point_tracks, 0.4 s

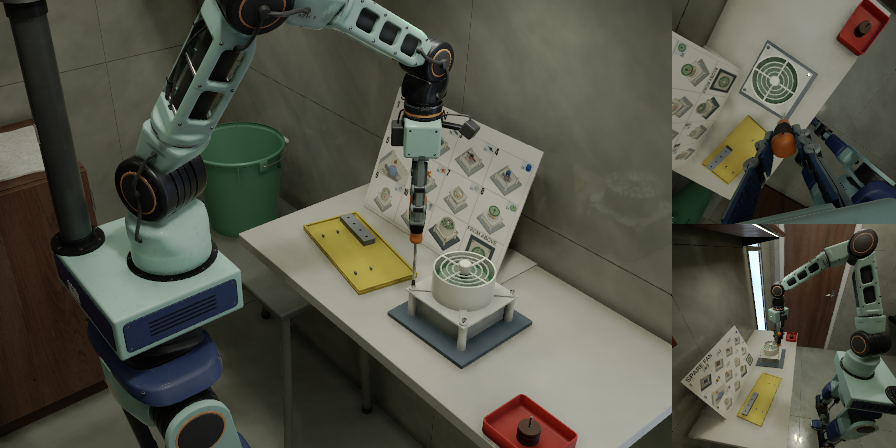R 145 -29 1354, 1 84 54, -6 54 -84, 31. Base. Camera 955, 0 -84 -54
0: (419.7, 146.6, 1.289)
1: (415.7, 199.5, 1.375)
2: (416.5, 214.2, 1.332)
base: (0.000, 0.000, 0.000)

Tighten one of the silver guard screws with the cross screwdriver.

0: (419.7, 147.3, 1.292)
1: (420.6, 205.8, 1.360)
2: (411.4, 208.9, 1.351)
